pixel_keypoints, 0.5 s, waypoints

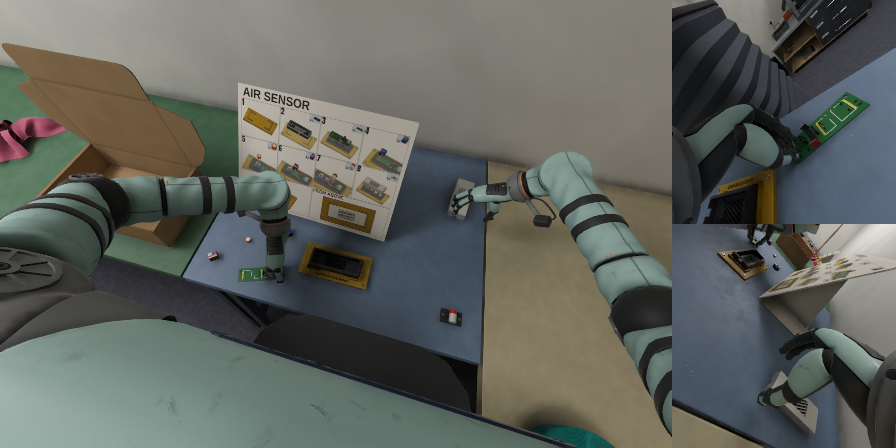R 331 -25 715, 0 50 86, -92 -33 20, 59, tips 13 4 105, 20 76 106, 5 76 105. L -137 112 703, 1 54 84, -9 -84 54, 9, tips 13 -28 105, 20 -49 106, 5 -50 105. Base. Head 16 59. Camera 682, 0 -51 -86

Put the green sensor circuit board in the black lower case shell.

R656438501650491501617476501t500499500i500500500m500500500 L455519441461552447461564453t502486495i499508497m500505498 B500500500 E500500
